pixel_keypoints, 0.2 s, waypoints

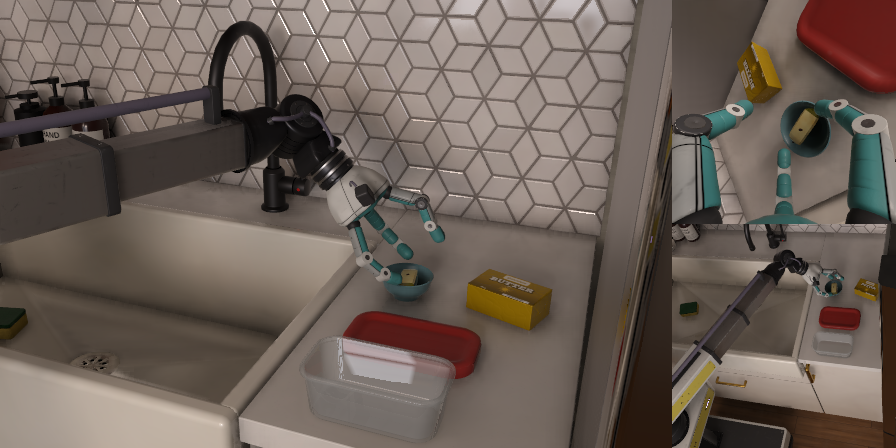R 108 42 997, 69 72 9, -67 58 46, 78, tips 0 -47 146, 41 24 147, -40 24 146. Camera 495, 0 -92 -39

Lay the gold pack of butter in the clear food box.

R517452500600512499549572501t500499500i501501500m499501500
